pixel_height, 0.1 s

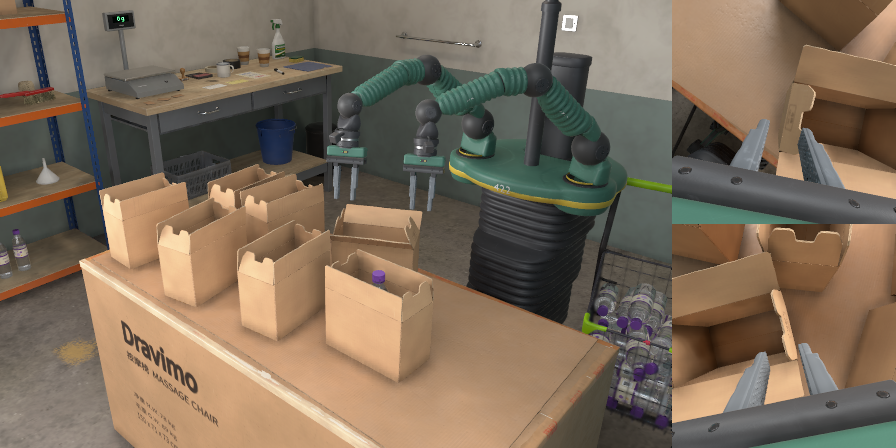R 21 703 1714, -6 97 -24, -96 1 28, 38. L 237 703 1632, -6 97 -24, -96 1 28, 38. Base. Camera 978, 0 42 91, 100 1 0

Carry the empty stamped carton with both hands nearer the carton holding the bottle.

R343198272499499501500 L414205272499498501500 B500500500
